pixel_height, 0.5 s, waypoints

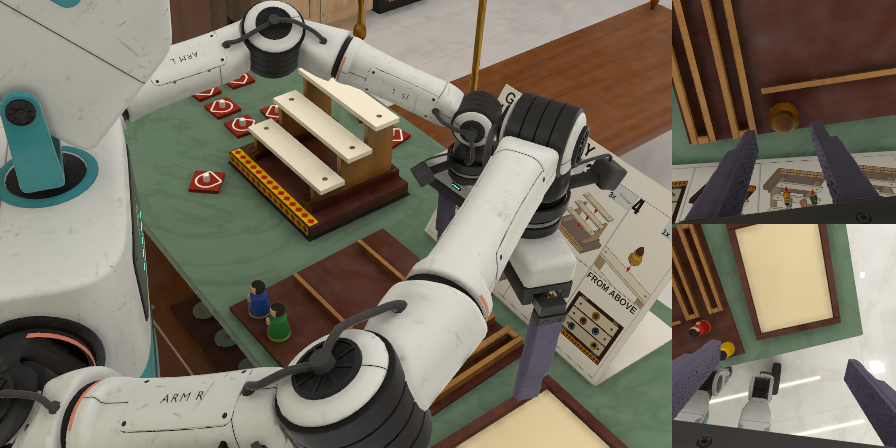R 177 650 570, 0 100 0, 23 0 -97, 128. L 196 872 930, 0 100 0, -60 0 80, 55. Base. Camera 981, 0 65 76, 100 0 0

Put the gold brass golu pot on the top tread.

R500335331 L453288035500500500500 B500500500
